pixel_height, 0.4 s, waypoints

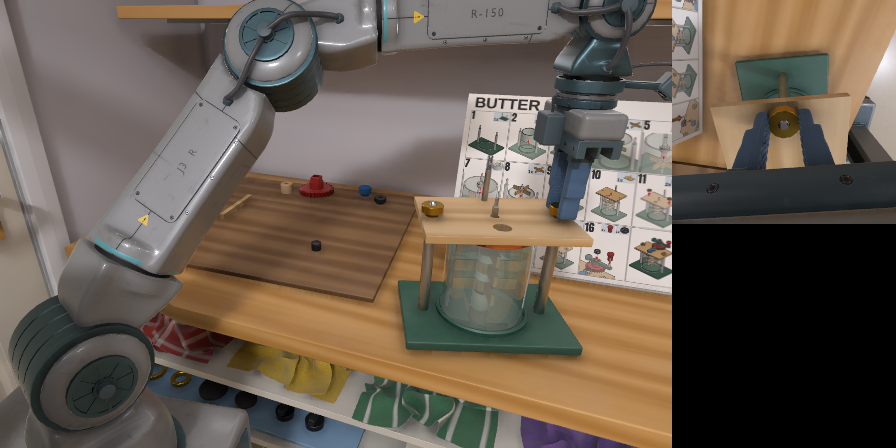R 282 212 523, 0 100 -1, -5 -1 -100, 25. Base. Camera 390, 0 42 91, 100 0 0

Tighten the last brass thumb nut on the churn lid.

R561202179500607499490 B500500500
